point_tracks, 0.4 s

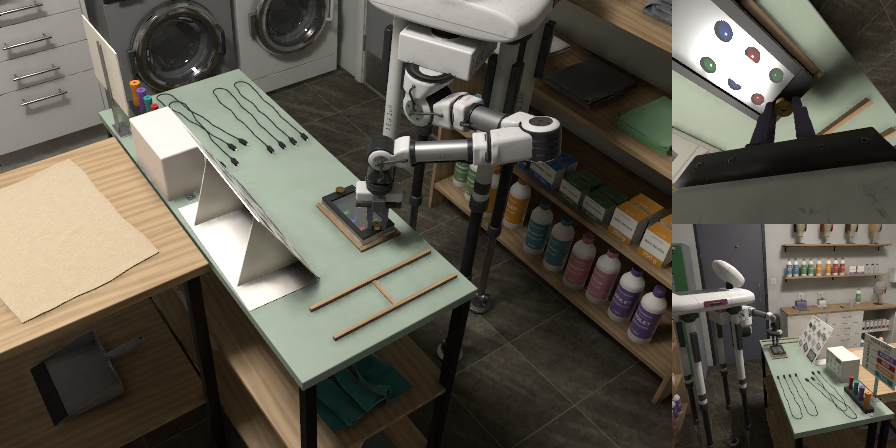R 104 -1 1830, -1 73 68, 100 4 -3, 23. Base. Camera 1287, 2 -74 -68
0: (378.4, 186.3, 1.749)
1: (367.3, 222.2, 1.831)
2: (384.4, 222.9, 1.830)
base: (0.000, 0.000, 0.000)

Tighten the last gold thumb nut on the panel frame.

0: (378.6, 186.3, 1.749)
1: (373.7, 220.2, 1.837)
2: (378.1, 224.9, 1.824)
